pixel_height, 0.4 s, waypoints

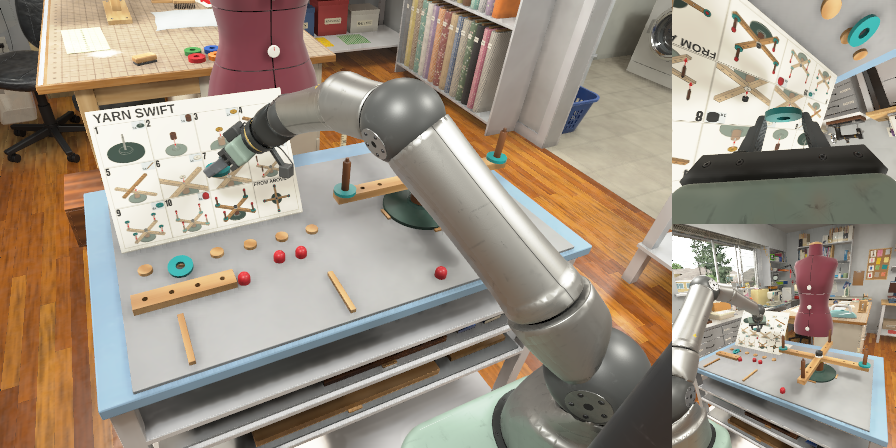R -226 532 857, -70 66 26, -35 0 -94, 50. Base. Camera 714, 3 62 78, 100 -5 0

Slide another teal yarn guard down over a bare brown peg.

R275136204500525499490
